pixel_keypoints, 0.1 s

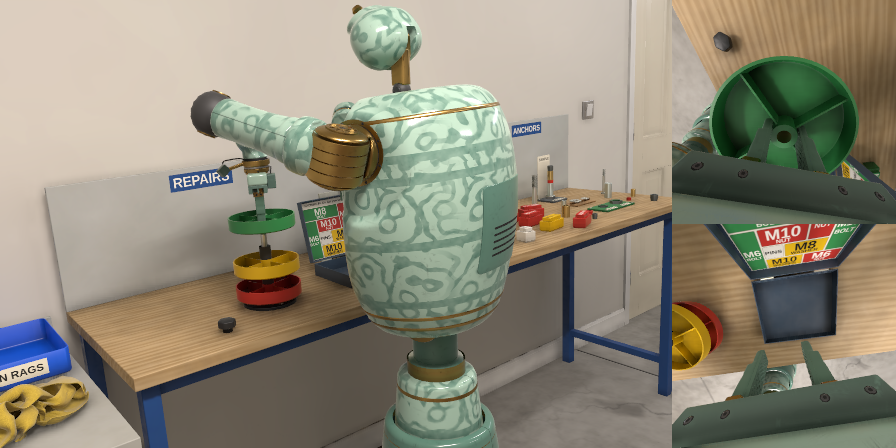R 44 -81 1750, 8 97 21, 77 -19 61, 48. L -189 -13 1605, 8 98 20, -10 -20 98, 31. Base. Camera 532, -8 -97 -21

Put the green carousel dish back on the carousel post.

R512391499506458500524452500 L421422501425491492425494511 B500500500
